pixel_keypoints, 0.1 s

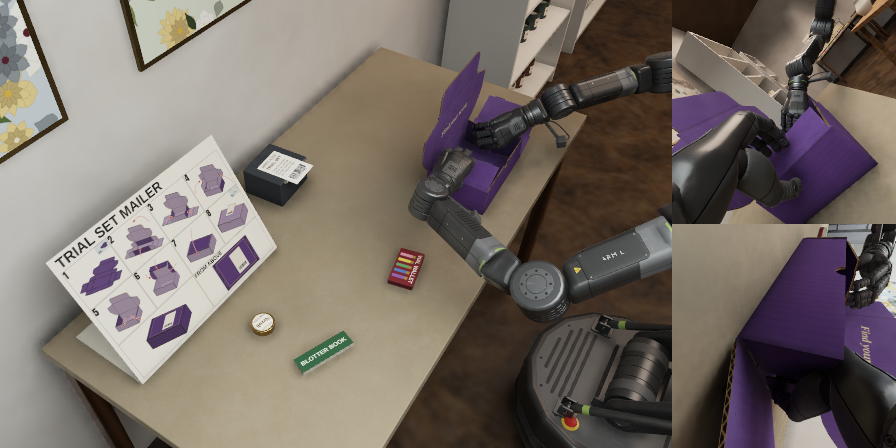R 381 -219 1677, -61 8 79, -62 57 -54, 0, tips 15 35 123, 21 47 124, 4 49 123, -13 49 121, -28 49 109. L 292 -112 1493, 17 9 98, -54 84 1, 44, tips 15 -17 124, 20 -76 125, 4 -77 125, -13 -77 122, -27 -79 109. Base. Camera 1089, 0 -69 -73

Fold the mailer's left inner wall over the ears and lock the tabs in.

R678366502643375502639380502t501524490i497483491m501495497r500497499l501498499 L629407507616444503628415508t500501500i501499500m500501500r500500500l500500500 B500500500
